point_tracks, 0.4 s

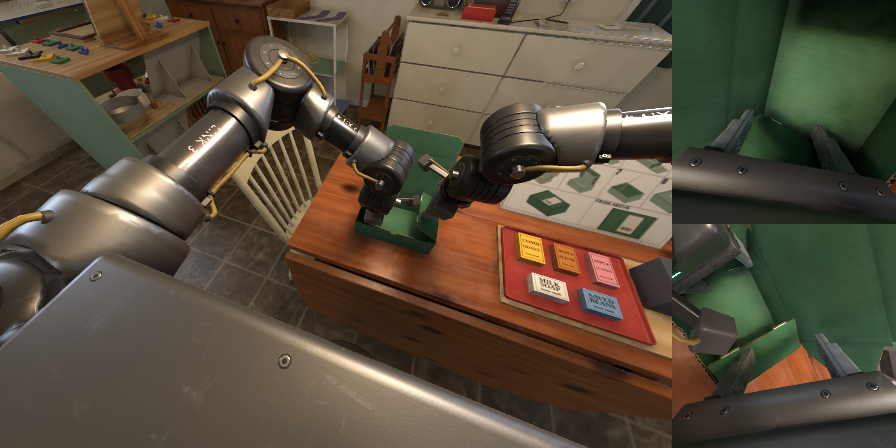R 255 -64 583, 7 5 100, 48 -88 1, 80. L 126 -46 688, 16 9 98, -26 97 -4, 78. Base. Head 20 55. Camera 1319, 0 -58 -81
0: (454.2, 189.3, 0.464)
1: (424.0, 215.3, 0.583)
2: (442.2, 181.5, 0.584)
10: (377.1, 200.7, 0.570)
11: (372.1, 223.3, 0.686)
12: (380.0, 192.7, 0.690)
base: (0.000, 0.000, 0.000)
head: (0.351, 0.952)

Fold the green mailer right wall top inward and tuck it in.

0: (451.5, 198.4, 0.486)
1: (423.0, 221.8, 0.605)
2: (440.6, 189.3, 0.606)
10: (375.9, 204.1, 0.581)
11: (371.1, 226.0, 0.697)
12: (379.1, 194.8, 0.701)
